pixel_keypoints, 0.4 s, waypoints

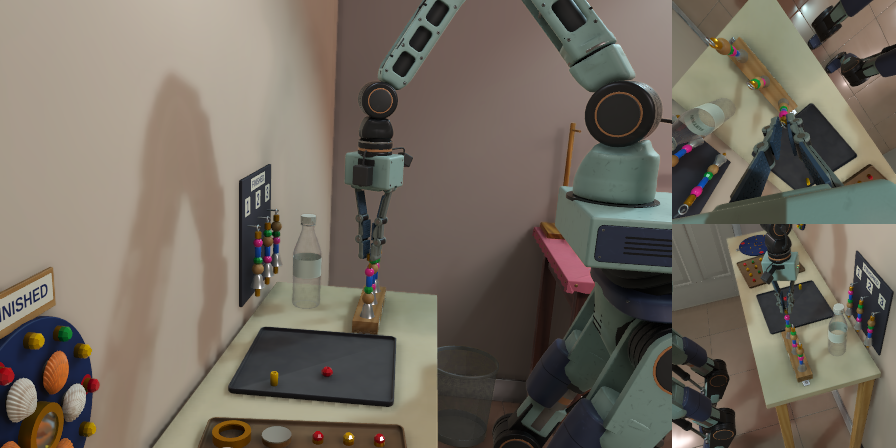R 65 47 1237, -4 97 23, 83 16 -53, 12. Base. Camera 499, 4 -97 -24

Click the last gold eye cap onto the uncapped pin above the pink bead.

R536450502528541499537543504 B500500500
